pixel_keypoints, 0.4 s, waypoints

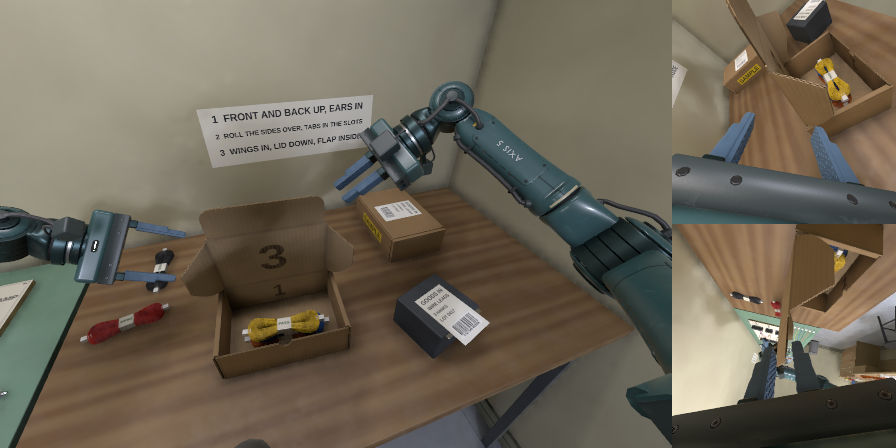R 17 -59 494, -78 58 25, 46 79 -40, 20. L -292 56 508, 81 20 55, -13 98 -16, 67. Base. Camera 536, 0 -80 -60

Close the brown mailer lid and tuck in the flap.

R519341347464423396467435400 L252529502333582501343510501 B500500500
